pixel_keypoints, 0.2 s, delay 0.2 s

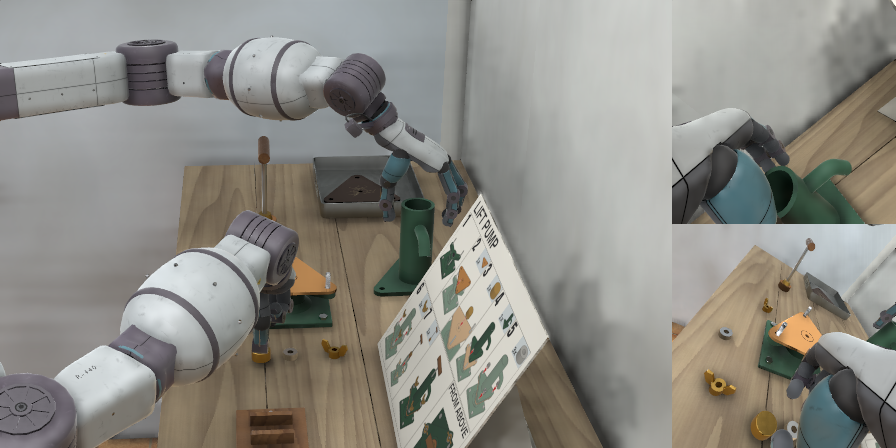R -104 173 1739, 0 89 46, 17 -46 87, 25, tips 24 27 133, 25 89 135, 9 54 93. L 144 -20 1941, -1 89 45, -100 -3 3, 80, tips 22 -8 153, 34 -108 154, 9 -109 154. Base. Camera 944, 1 -90 -43

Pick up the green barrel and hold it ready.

R430567500430677501436656499t500501500i500499500m499500500 L584386500551480500612483500t501500500i500500500m500500500 B500500500
